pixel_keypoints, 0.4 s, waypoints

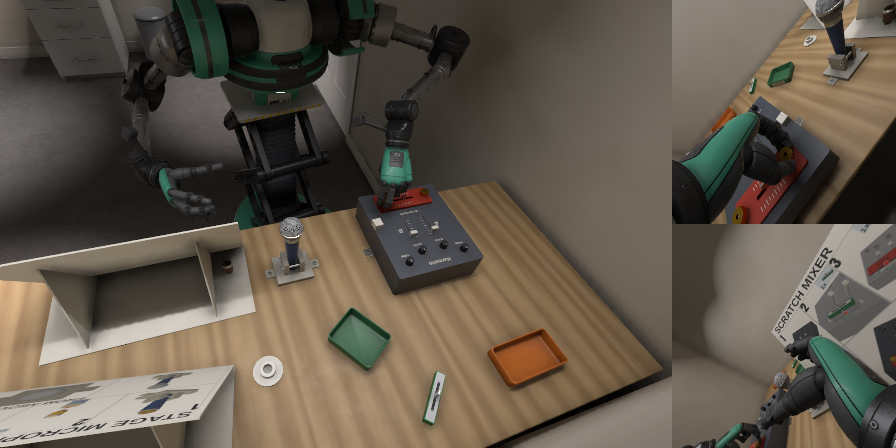R -263 -84 747, 100 -7 -5, 2 76 -65, 96, tips 15 -12 123, 21 106 124, 4 106 125, -13 107 122, -28 104 102. L 122 -69 922, -8 65 75, 5 -75 66, 17, tips 15 -30 124, 24 -61 125, 6 -63 125, -10 -42 56, -22 -42 51. Base. Camera 744, 8 -65 -76

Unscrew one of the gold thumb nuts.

R322446500 L554406498543457490548463506t500483495i499508497m500508497r500500500l501500500 B500500500
